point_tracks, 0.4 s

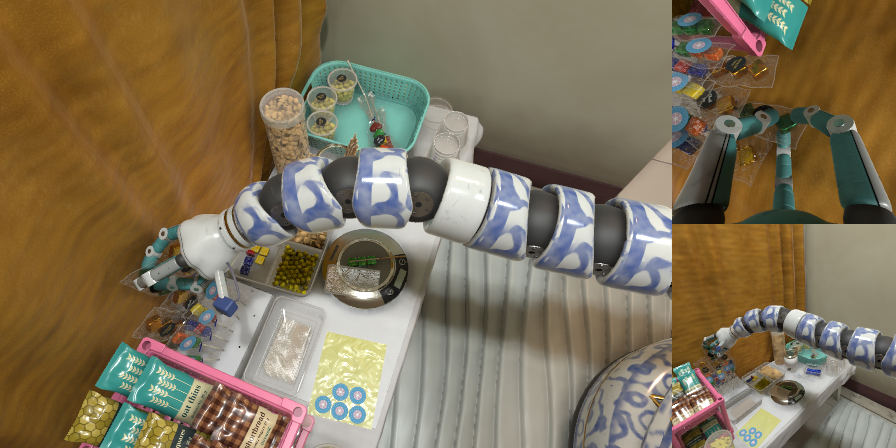R -259 74 690, -83 42 36, -56 -63 -54, 18, tips 0 -15 146, 16 8 145, -16 8 147. Camera 1185, -3 -45 -89
0: (214.8, 240.5, 0.647)
1: (161.8, 282.8, 0.700)
2: (141.4, 267.5, 0.680)
3: (0.000, -0.015, 0.146)
4: (0.016, 0.008, 0.145)
5: (-0.016, 0.008, 0.147)

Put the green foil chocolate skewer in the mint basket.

0: (214.5, 239.8, 0.644)
1: (157.4, 279.4, 0.694)
2: (145.0, 270.1, 0.681)
3: (0.000, -0.013, 0.145)
4: (0.013, 0.009, 0.145)
5: (-0.010, 0.005, 0.145)
